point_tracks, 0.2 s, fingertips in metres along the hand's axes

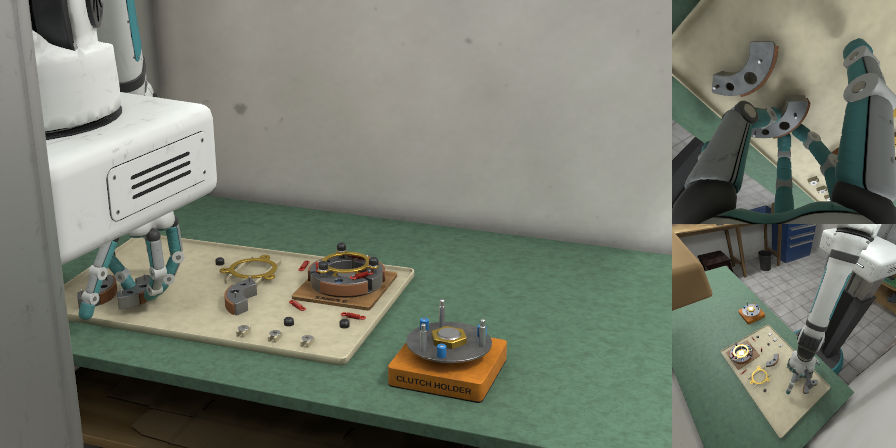R -265 86 1537, 2 93 36, 95 9 -30, 21, tips 0 -18 146, 95 -31 142, 10 15 147, -10 15 146, -97 -32 141. Base. Camera 667, -2 -93 -37
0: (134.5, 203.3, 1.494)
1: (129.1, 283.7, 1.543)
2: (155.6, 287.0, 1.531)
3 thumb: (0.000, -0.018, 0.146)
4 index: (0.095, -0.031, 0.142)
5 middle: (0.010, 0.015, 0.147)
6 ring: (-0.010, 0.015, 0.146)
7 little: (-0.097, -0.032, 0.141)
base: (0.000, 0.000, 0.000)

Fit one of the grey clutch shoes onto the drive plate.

0: (149.2, 195.6, 1.480)
1: (148.0, 277.7, 1.527)
2: (165.3, 279.5, 1.520)
3 thumb: (0.000, 0.001, 0.135)
4 index: (0.091, -0.029, 0.144)
5 middle: (0.003, 0.000, 0.137)
6 ring: (-0.002, 0.001, 0.138)
7 little: (-0.094, -0.030, 0.143)
